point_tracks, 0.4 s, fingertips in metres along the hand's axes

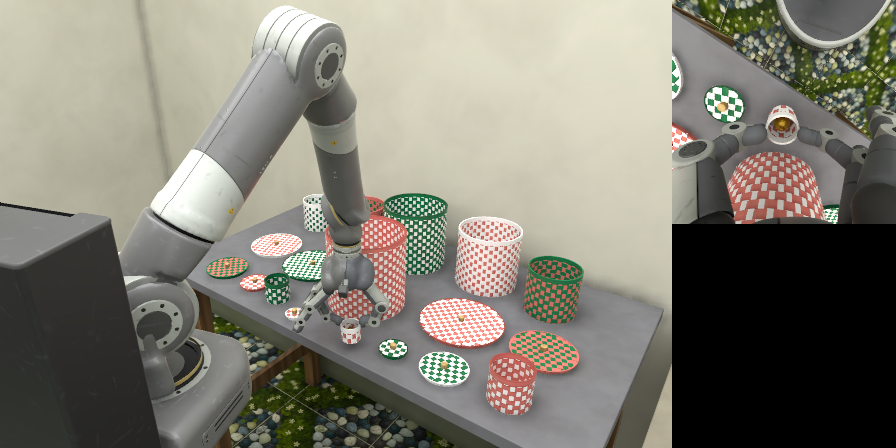R 30 220 1133, 4 91 40, -98 -3 17, 36, tips 0 -33 158, 30 110 167, 0 27 160, -30 110 167. Base. Camera 718, -3 -91 -41
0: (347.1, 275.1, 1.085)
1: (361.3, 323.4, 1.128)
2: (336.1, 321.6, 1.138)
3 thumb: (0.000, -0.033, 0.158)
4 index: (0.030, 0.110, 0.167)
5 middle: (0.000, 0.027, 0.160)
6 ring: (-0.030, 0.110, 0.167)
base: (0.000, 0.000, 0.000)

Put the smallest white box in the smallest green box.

0: (336.0, 240.7, 1.079)
1: (347.2, 290.4, 1.124)
2: (328.6, 289.2, 1.131)
3 thumb: (0.000, -0.030, 0.157)
5 middle: (0.000, 0.024, 0.159)
